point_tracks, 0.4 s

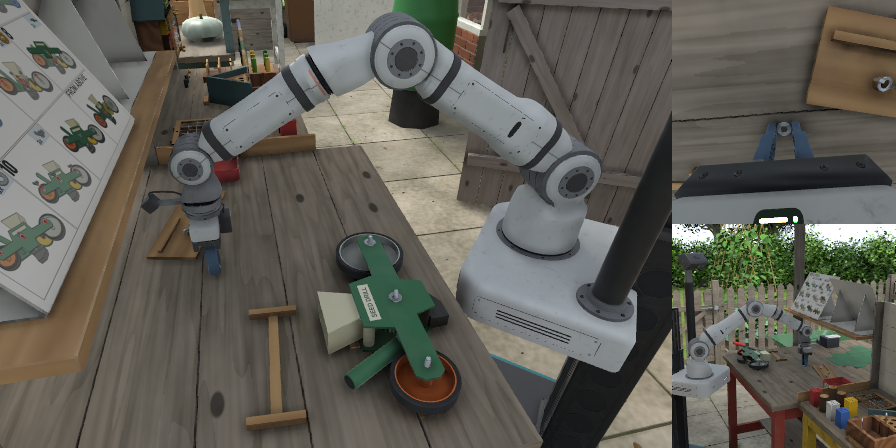R -237 76 862, 0 82 57, -22 -56 80, 22. Base. Camera 568, 0 -82 -57
0: (202.8, 210.5, 0.793)
1: (213.2, 268.9, 0.845)
2: (213.3, 255.5, 0.879)
base: (0.000, 0.000, 0.000)

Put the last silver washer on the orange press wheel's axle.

0: (202.8, 207.7, 0.790)
1: (213.3, 262.8, 0.851)
2: (213.4, 256.4, 0.867)
